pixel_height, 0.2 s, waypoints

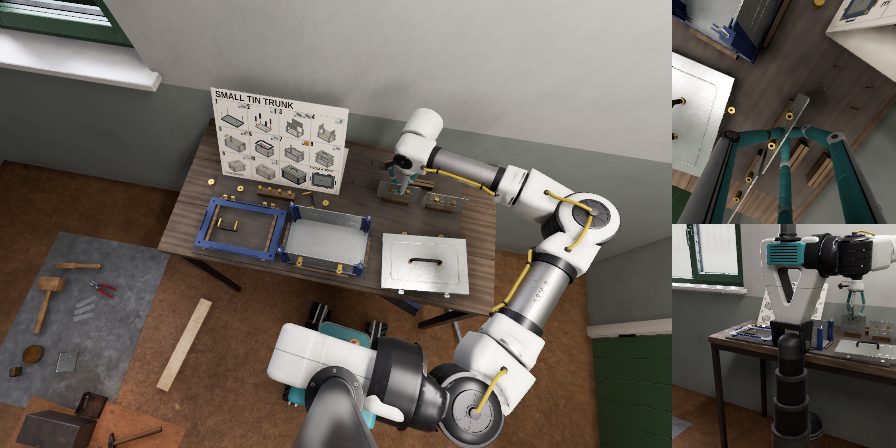R 198 932 484, 0 100 1, 20 -1 98, 0, tips 0 -5 199, 5 5 199, -4 5 199. Base. Camera 1051, 0 93 36, 100 0 0

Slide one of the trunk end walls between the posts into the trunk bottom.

R401180168500495500519t500518493i482486491m518486491 B500500500
